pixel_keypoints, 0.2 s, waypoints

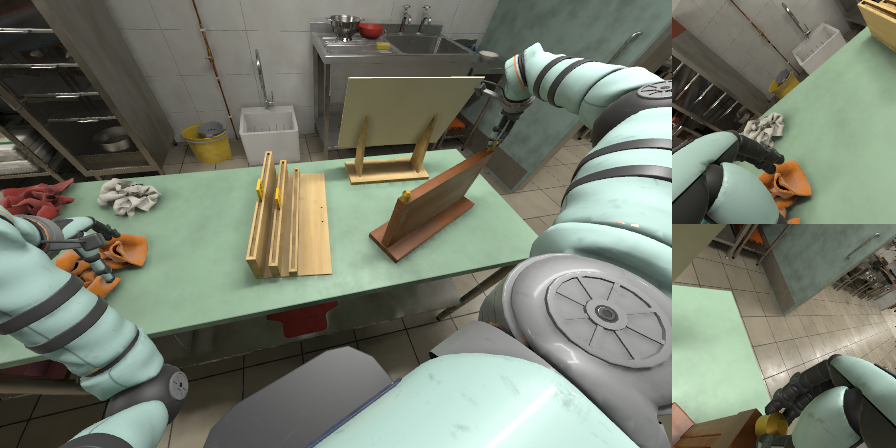R 458 -238 650, -10 74 67, 79 -34 50, 14, tips 13 24 104, 20 50 105, 5 51 105. L -404 55 401, -5 63 77, 48 70 -54, 81, tips 13 10 103, 18 -89 104, 3 -90 105. Base. Head -29 46. Camera 575, 5 -62 -78

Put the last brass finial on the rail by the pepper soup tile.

R680311510653380514656378503t501511497i499494498m500493497 L212476502
